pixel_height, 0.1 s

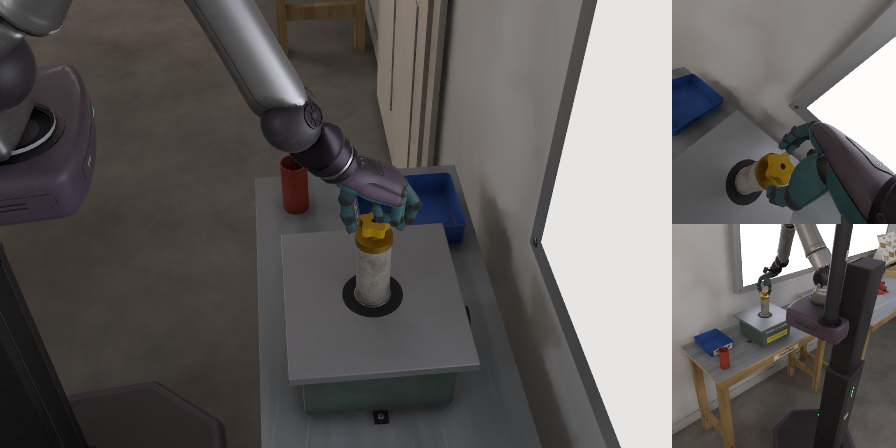R 46 790 830, 0 100 1, 98 0 19, 54, tips 15 12 124, 23 81 126, 6 81 125, -10 40 66, -22 39 59. Camera 1098, -1 69 72, 100 1 0

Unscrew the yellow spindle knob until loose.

R373221307499559501501t500500500i500500500m500500500l501500500
